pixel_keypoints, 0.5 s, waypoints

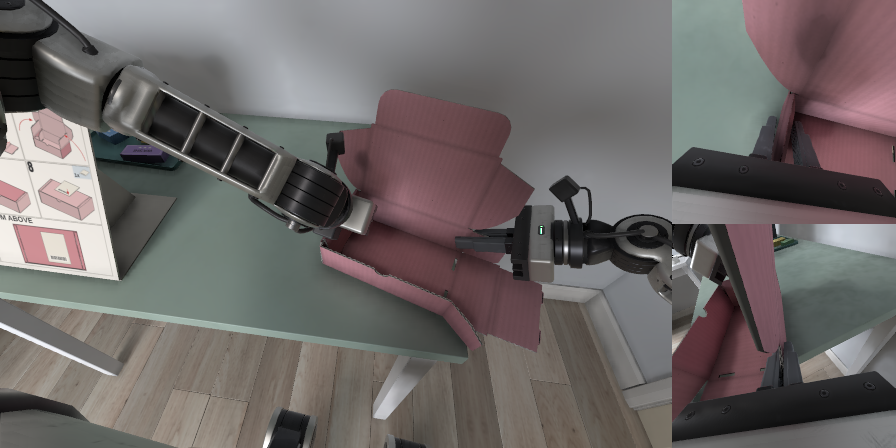R 212 26 497, -80 0 60, 43 -70 57, 2. L 23 -16 530, 25 8 96, 91 32 -27, 22. Base. Head 12 50. Camera 432, 0 -64 -77

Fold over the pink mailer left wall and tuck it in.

R714528502624532502625521497 L496468514522487513503477510 B500500500 E500500
